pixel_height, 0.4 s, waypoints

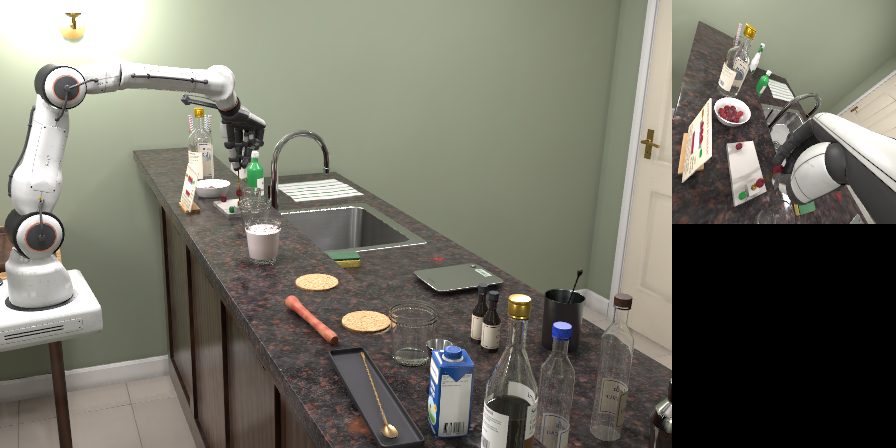R -282 485 2175, 2 100 5, 34 -5 94, 6, tips 22 52 176, 34 83 178, 9 75 176, -14 60 81, -31 58 74. Base. Camera 647, 0 29 96, 100 -1 0

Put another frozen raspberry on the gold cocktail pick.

R238177116499500500494t501508498i498491497m501503501r500501498l500501499
